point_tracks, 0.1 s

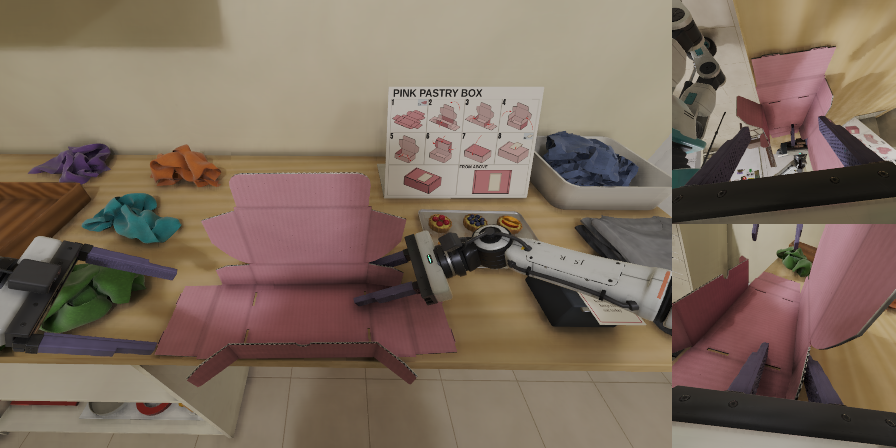R 48 129 569, -88 35 32, -8 -78 62, 50. L -278 130 430, 77 33 54, -12 -75 64, 110. Base. Camera 506, 0 -73 -68
0: (415.2, 268.5, 0.531)
1: (360.7, 301.8, 0.547)
2: (356.1, 270.5, 0.590)
10: (54.4, 290.9, 0.365)
11: (167.3, 270.3, 0.472)
12: (142.7, 350.2, 0.388)
base: (0.000, 0.000, 0.000)

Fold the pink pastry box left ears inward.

0: (413.7, 275.4, 0.537)
1: (361.1, 309.4, 0.556)
2: (356.2, 277.9, 0.599)
10: (63.2, 330.5, 0.353)
11: (178.2, 296.1, 0.455)
12: (159.4, 381.1, 0.363)
